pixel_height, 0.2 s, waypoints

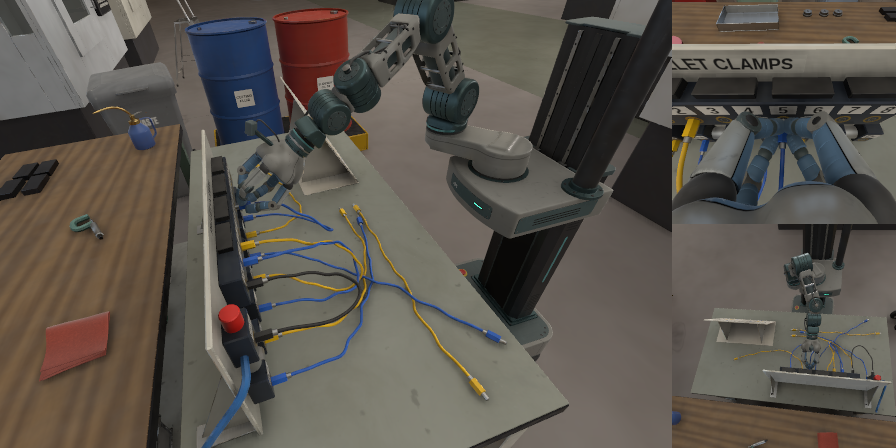R -226 417 590, -75 61 -24, 20 56 81, 7, tips 0 -9 156, 10 0 156, 0 17 156, -21 0 158. Base. Camera 632, -4 65 76, 100 6 0

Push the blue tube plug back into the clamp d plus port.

R243198216502500493493t500508495i485500491m500485492r521500490 B500500500
